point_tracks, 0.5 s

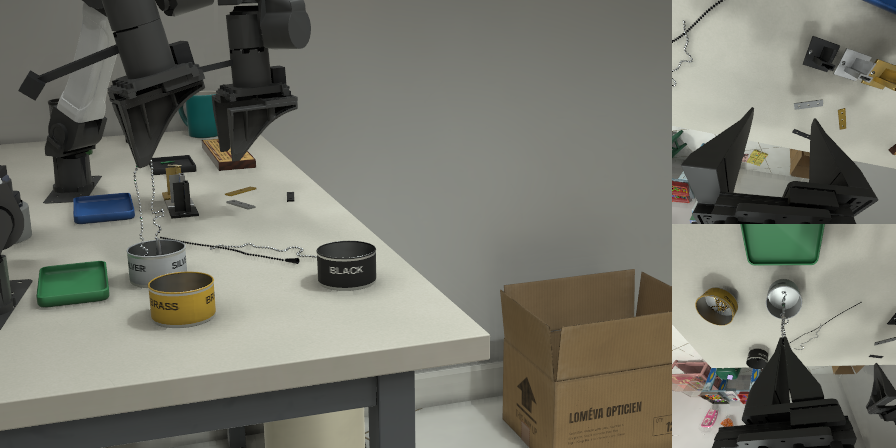R -229 -78 1099, 25 91 33, -44 -20 87, 2. L -158 -112 1397, 7 96 28, -33 -24 91, 75. Camera 363, -3 -96 -27
0: (105.9, 56.9, 1.060)
1: (141.9, 157.6, 1.090)
2: (136.9, 154.9, 1.109)
10: (220.0, 66.5, 1.364)
11: (221.5, 142.3, 1.441)
12: (236.0, 153.0, 1.354)

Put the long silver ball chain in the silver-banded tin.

0: (132.7, 133.6, 1.093)
1: (146.9, 234.7, 1.115)
2: (142.1, 230.7, 1.133)
10: (220.1, 66.7, 1.363)
11: (221.5, 142.4, 1.440)
12: (236.0, 153.2, 1.354)
